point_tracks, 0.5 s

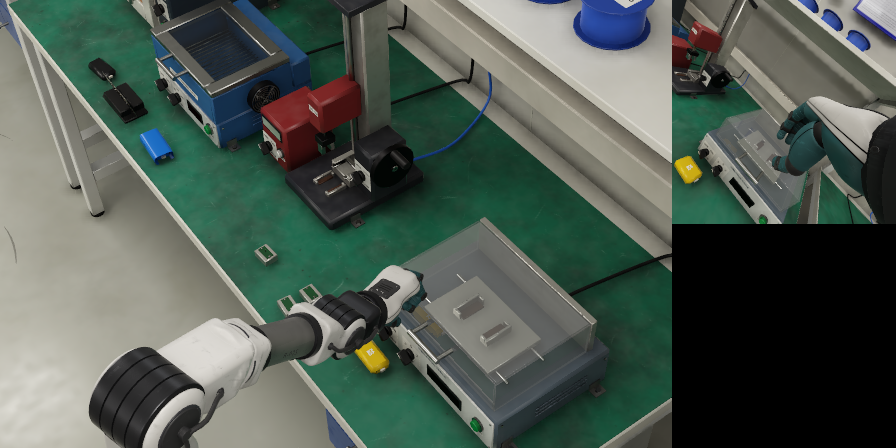R 104 132 1764, 30 43 85, 50 -83 24, 28, tips 15 25 124, 24 68 125, 6 69 125, -10 40 66. Camera 1701, -7 -67 -74
0: (380.4, 277.3, 1.662)
1: (393.5, 320.1, 1.758)
2: (408.4, 294.1, 1.770)
3: (0.015, 0.025, 0.124)
4: (0.024, 0.068, 0.125)
5: (0.006, 0.069, 0.125)
6: (-0.010, 0.040, 0.066)

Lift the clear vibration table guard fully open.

0: (380.5, 308.3, 1.760)
1: (397.6, 343.8, 1.858)
2: (418.2, 322.9, 1.858)
6: (-0.010, 0.040, 0.065)
